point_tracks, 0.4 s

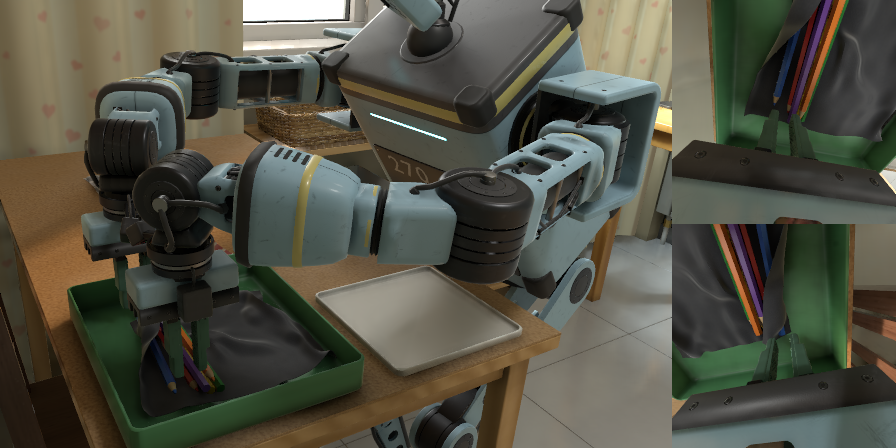R -269 97 902, -4 92 39, -85 17 -49, 18. L -169 156 764, -3 92 39, 85 -18 49, 16. Base. Camera 506, 5 -92 -40
0: (128.6, 212.6, 0.856)
1: (149.4, 291.8, 0.912)
2: (121.0, 298.1, 0.893)
10: (181.2, 265.9, 0.717)
11: (202.5, 355.5, 0.773)
12: (171.9, 364.5, 0.755)
base: (0.000, 0.000, 0.000)

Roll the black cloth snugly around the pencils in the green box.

0: (127.8, 212.9, 0.857)
1: (148.5, 292.0, 0.913)
2: (120.2, 298.2, 0.895)
10: (158.9, 261.7, 0.726)
11: (185.9, 348.3, 0.785)
12: (152.8, 358.4, 0.766)
